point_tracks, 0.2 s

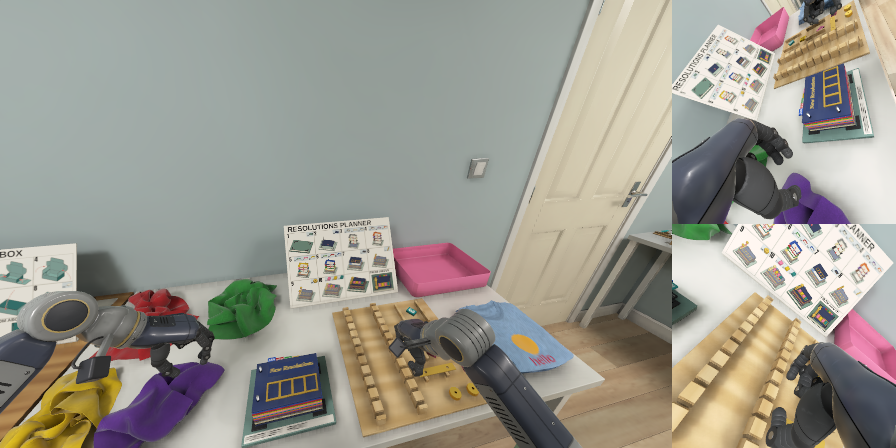R 174 330 554, -1 91 41, -19 -40 90, 22, tips 16 21 107, 16 74 108, 6 44 74, -10 40 66, -21 39 60. L -309 293 471, 0 91 41, -74 28 -61, 34, tips 15 -22 124, 24 -71 126, 6 -71 125, -10 -40 66, -21 -39 60. Base. Head -12 24. Camera 615, 0 -91 -41
0: (412.5, 320.7, 0.505)
1: (409.3, 364.6, 0.535)
2: (401.3, 348.6, 0.573)
3: (0.016, 0.021, 0.107)
4: (0.016, 0.074, 0.108)
5: (0.006, 0.044, 0.074)
6: (-0.010, 0.040, 0.066)
7: (-0.021, 0.039, 0.060)
10: (170.8, 320.7, 0.422)
11: (172.8, 371.1, 0.455)
12: (202.2, 354.2, 0.488)
13: (0.015, -0.022, 0.124)
14: (0.024, -0.071, 0.126)
15: (0.006, -0.071, 0.125)
16: (-0.010, -0.040, 0.066)
17: (-0.021, -0.039, 0.060)
base: (0.000, 0.000, 0.000)
head: (-0.210, 0.420)

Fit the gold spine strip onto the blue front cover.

0: (434.3, 320.6, 0.516)
1: (430.1, 363.0, 0.548)
2: (421.5, 348.7, 0.582)
3: (0.017, 0.023, 0.106)
4: (0.017, 0.068, 0.108)
5: (0.005, 0.044, 0.074)
6: (-0.010, 0.040, 0.067)
7: (-0.021, 0.039, 0.059)
10: (170.7, 320.6, 0.422)
11: (172.7, 371.0, 0.455)
12: (202.0, 354.2, 0.488)
head: (-0.210, 0.418)
